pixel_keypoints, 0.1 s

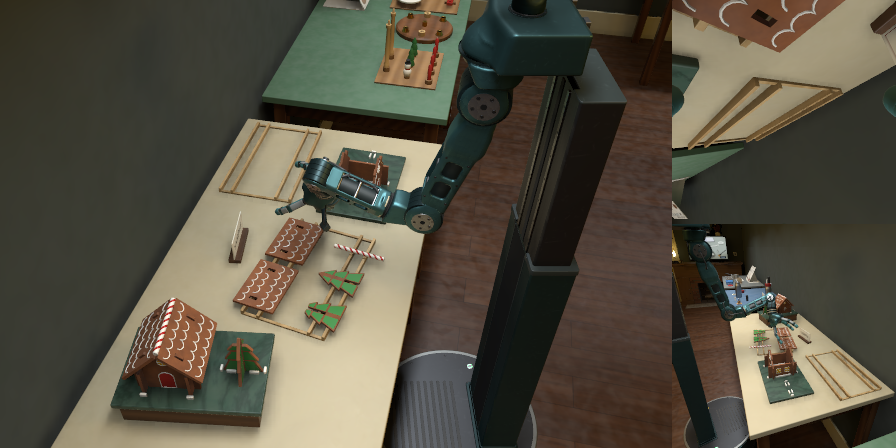R -93 -80 1790, -48 3 88, -80 -42 -42, 146, tips 0 -81 153, 70 40 153, -70 40 153. Base. Camera 1284, 0 -74 -68

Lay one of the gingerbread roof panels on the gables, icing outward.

R475459492477491490432435495t500500500i500500500m500500500 B500500500
